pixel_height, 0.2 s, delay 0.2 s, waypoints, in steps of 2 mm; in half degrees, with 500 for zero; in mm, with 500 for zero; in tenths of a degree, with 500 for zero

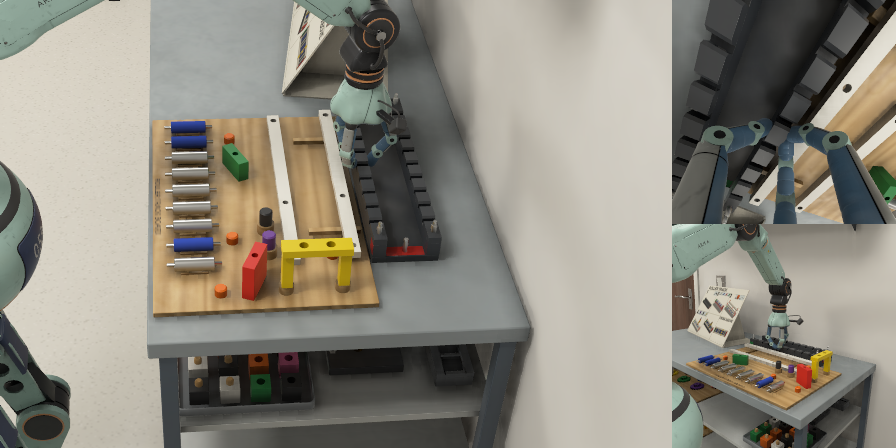R 96 1047 1462, -1 100 0, -99 -1 -12, 12, tips 0 -23 146, 7 7 143, -7 7 143. Base. Camera 1951, 4 63 78, 100 -6 0

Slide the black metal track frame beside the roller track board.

R360158452500501499497t500532481i497480492m505480491 B500500500
